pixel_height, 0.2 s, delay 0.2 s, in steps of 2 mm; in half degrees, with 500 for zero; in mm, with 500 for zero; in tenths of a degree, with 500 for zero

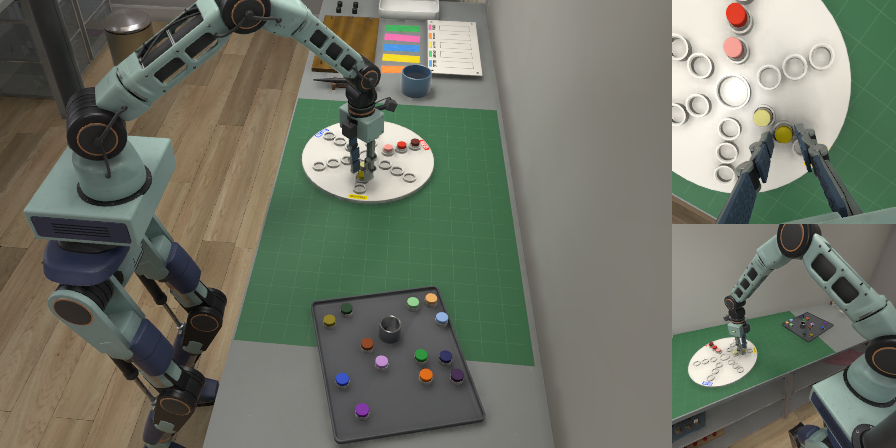R 71 996 1240, 4 100 4, 69 0 -72, 35. Base. Camera 1867, 0 69 72, 100 0 0

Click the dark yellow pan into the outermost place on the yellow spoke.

R358173451499511501500 B500500500
